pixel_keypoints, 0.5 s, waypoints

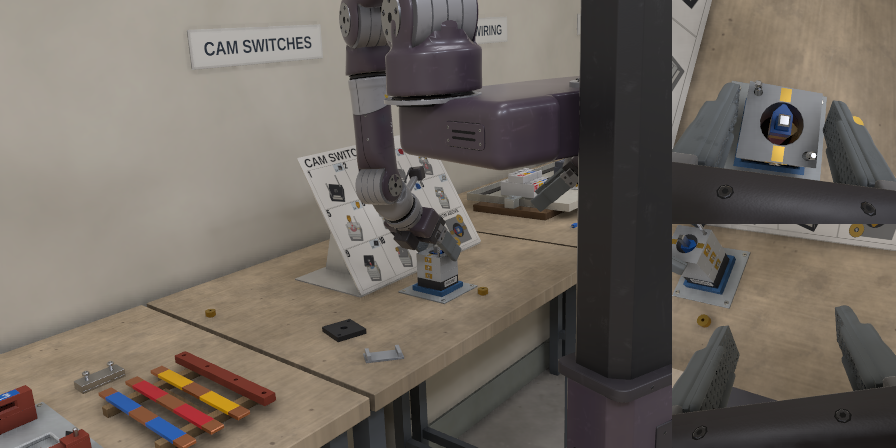R 404 -52 1309, -64 63 45, 36 -27 89, 76. L 196 48 1286, 55 51 66, 71 13 -69, 66. Base. Camera 466, -8 -96 -25

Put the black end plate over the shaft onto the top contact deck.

R683392488644473464636455476 L539411488588465495550460491 B500500500
